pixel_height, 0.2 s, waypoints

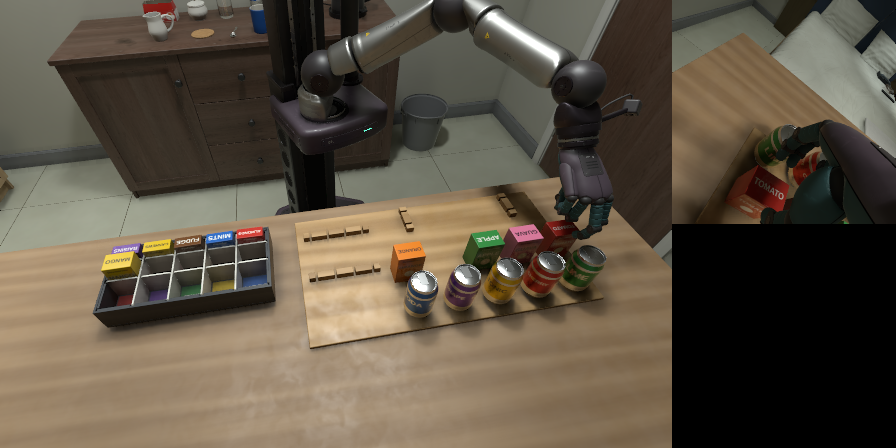R 427 511 467, 1 100 0, 16 0 -99, 52, tips 14 13 124, 24 80 125, 7 80 126, -10 40 66, -21 39 59. Base. Camera 623, -2 74 67, 100 3 0

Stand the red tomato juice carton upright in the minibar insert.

R567221101500499500492t501505500i500495500m500495499r500500500l500500500
